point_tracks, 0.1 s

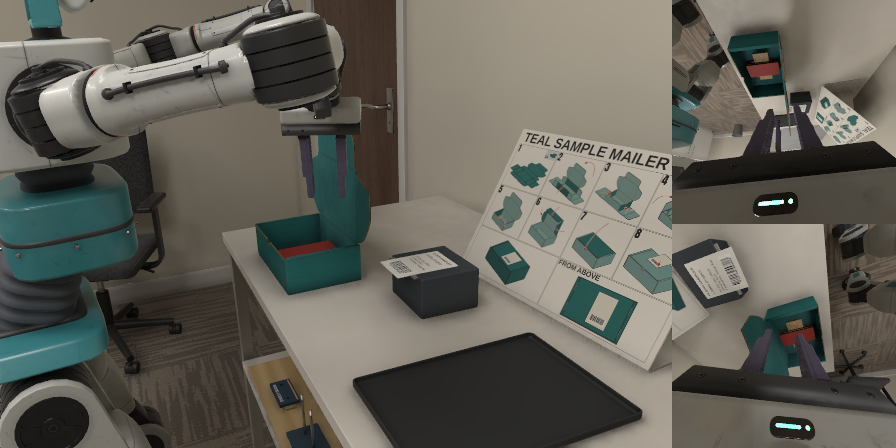R -17 -63 989, 5 81 59, -100 0 8, 44. L -57 -248 1196, 28 91 -30, 92 -16 37, 36. Base. Camera 462, -5 -94 -33
0: (321.2, 127.2, 0.918)
1: (343.4, 187.9, 0.987)
2: (307.9, 188.1, 0.992)
10: (294.4, 62.9, 1.232)
11: (320.8, 107.5, 1.207)
12: (296.7, 109.8, 1.186)
base: (0.000, 0.000, 0.000)

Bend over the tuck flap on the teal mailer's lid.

0: (329.0, 121.9, 0.898)
1: (347.6, 183.6, 0.971)
2: (311.2, 185.2, 0.967)
10: (300.4, 68.1, 1.230)
11: (327.0, 112.2, 1.202)
12: (302.6, 115.0, 1.183)
